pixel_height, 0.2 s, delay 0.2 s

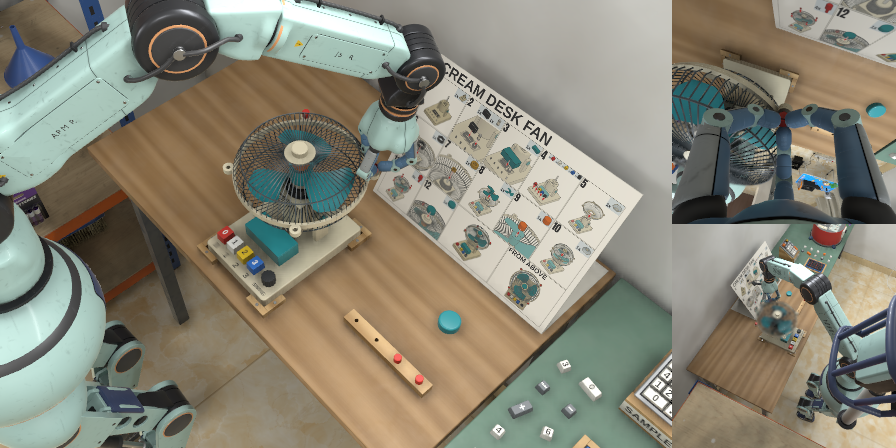R 66 981 814, -18 98 2, 45 10 -89, 8, tips 0 -13 132, 10 5 133, -11 6 132. Base. Camera 1168, 0 81 58, 100 0 0

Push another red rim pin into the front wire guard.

R373172175500500500492t500506496i494496496m505494497 B500500500
